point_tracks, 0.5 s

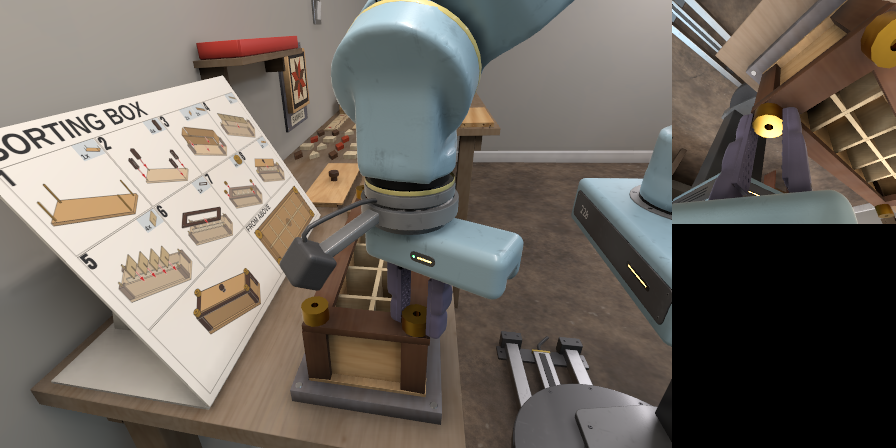R 60 72 316, 7 89 45, -75 -25 61, 22. Base. Camera 297, -7 -89 -46
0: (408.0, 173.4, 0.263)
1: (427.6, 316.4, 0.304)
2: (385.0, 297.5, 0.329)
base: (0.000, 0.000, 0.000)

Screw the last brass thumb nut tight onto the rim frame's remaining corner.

0: (412.0, 179.5, 0.262)
1: (419.0, 317.8, 0.309)
2: (401.1, 306.4, 0.323)
